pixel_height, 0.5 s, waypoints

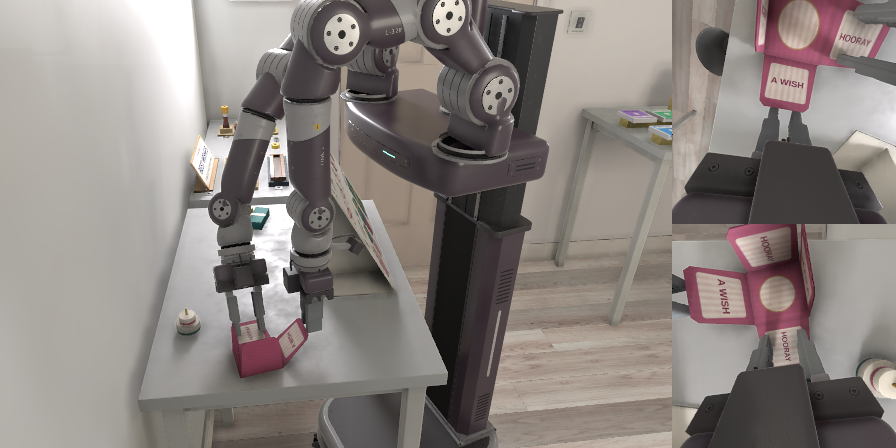R -159 644 795, 17 86 -48, -94 0 -34, 34. L -39 606 765, -1 100 0, -35 0 94, 16. Base. Camera 663, 0 47 88, 100 -1 0

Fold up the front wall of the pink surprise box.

R250329009501499500500 L287322063500500500500 B500500500
